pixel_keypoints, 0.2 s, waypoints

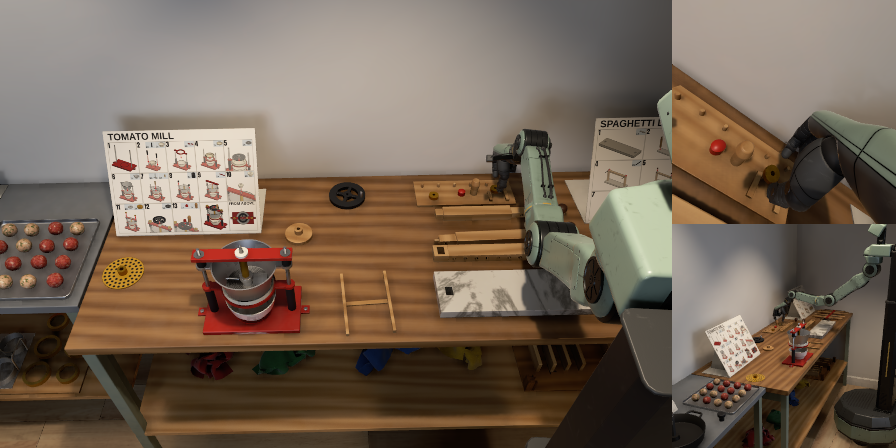R 490 -134 1645, 2 70 72, 1 -72 70, 28, tips 19 23 149, 20 89 150, 8 52 90, -13 48 80. Base. Camera 1948, -2 -70 -72

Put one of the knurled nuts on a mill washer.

R666393508659446510657433506t500500500i500500500m500500501r500500501
